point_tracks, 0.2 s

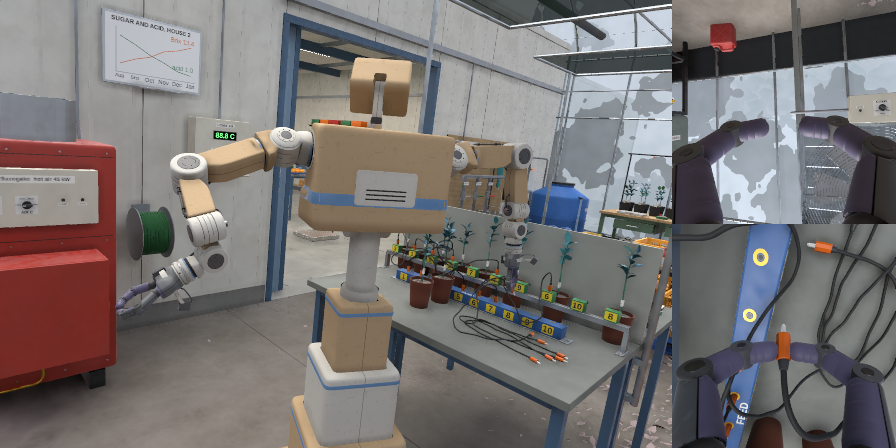R 663 253 1663, 0 99 12, -58 10 -81, 7, tips 0 -12 130, 0 11 131. L -485 194 971, -80 50 -33, 48 20 -85, 25, tips 0 21 130, 0 -20 131. Base. Camera 625, 9 -98 -18
0: (511.7, 258.7, 1.648)
1: (511.0, 289.1, 1.674)
2: (509.1, 290.7, 1.652)
3: (0.000, -0.012, 0.130)
4: (0.000, 0.011, 0.131)
10: (165.7, 280.8, 1.011)
11: (116.1, 314.5, 0.952)
12: (114.9, 306.9, 0.990)
13: (0.000, 0.021, 0.130)
14: (0.000, -0.020, 0.131)
base: (0.000, 0.000, 0.000)

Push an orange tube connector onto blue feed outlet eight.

0: (517.4, 258.3, 1.644)
1: (512.5, 288.2, 1.674)
2: (509.8, 288.9, 1.661)
3: (0.000, 0.004, 0.119)
4: (0.000, -0.016, 0.110)
10: (165.6, 280.9, 1.011)
11: (116.0, 314.5, 0.952)
12: (114.8, 307.0, 0.990)
13: (0.000, 0.021, 0.131)
14: (0.000, -0.021, 0.131)
